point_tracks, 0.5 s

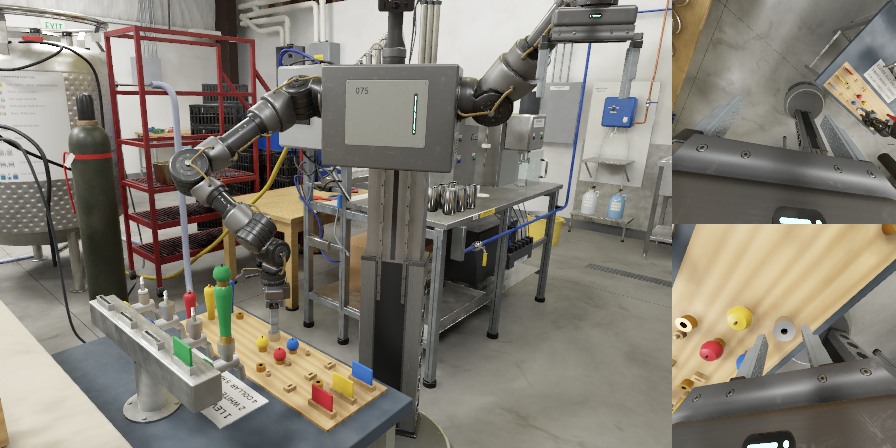R -170 273 1275, -2 96 26, -19 -26 95, 47. L 392 -213 743, -1 97 26, -95 -9 30, 110. Base. Camera 655, 1 -97 -26
0: (272.1, 281.7, 1.244)
1: (273.7, 328.4, 1.243)
2: (272.2, 317.0, 1.307)
10: (592.6, 7.9, 0.712)
11: (536.8, 89.2, 0.763)
12: (627.0, 89.9, 0.724)
base: (0.000, 0.000, 0.000)

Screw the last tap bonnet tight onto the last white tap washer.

0: (272.4, 292.7, 1.252)
1: (274.0, 339.0, 1.251)
2: (272.5, 327.2, 1.315)
10: (592.5, 7.9, 0.712)
11: (536.6, 89.2, 0.763)
12: (626.9, 89.9, 0.724)
